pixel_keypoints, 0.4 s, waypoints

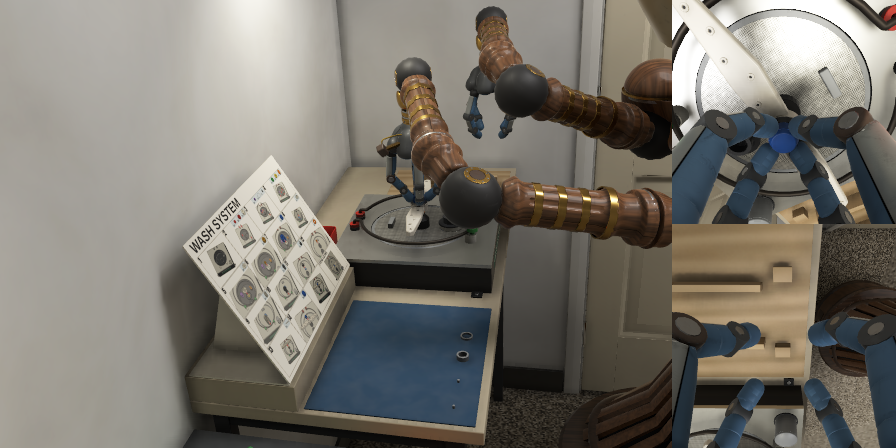R 422 -260 1935, 9 90 43, 49 33 -80, 68, tips 0 -44 178, 44 0 178, 0 44 179, -44 0 179. L 195 -69 1671, 9 90 42, -99 6 9, 22, tips 0 20 178, 21 -1 179, 0 -21 178, -21 0 179. Camera 1679, -10 -90 -43

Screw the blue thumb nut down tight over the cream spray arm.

R653292500643351498663361502t500499500i500500500m500499500r499500500 L579382500577452504586456495t500483490i474501484m500523487r526501484
